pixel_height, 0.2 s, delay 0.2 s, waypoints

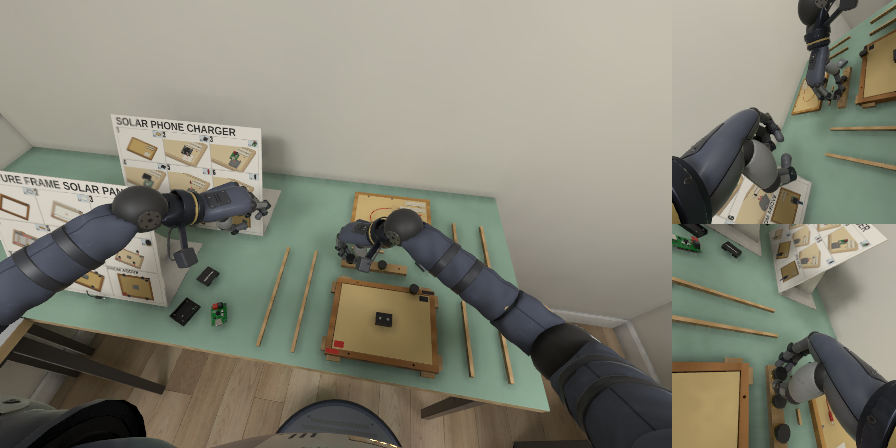R 39 620 381, 0 100 0, -77 0 64, 17, tips 15 31 124, 24 62 126, 6 62 124, -9 41 57, -22 42 51. L -184 488 390, 12 94 32, -83 27 -49, 10, tips 18 -29 106, 18 -65 107, 7 -43 74, -10 -40 66, -21 -39 59. Base. Camera 678, 0 79 62, 100 0 0

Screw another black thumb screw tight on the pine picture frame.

R357270070501499500485t502513497i499491497m500496499r499503498l500500500 L252221190500500500501t500501500i500500500m500499499r500499499l500500500 B500500500
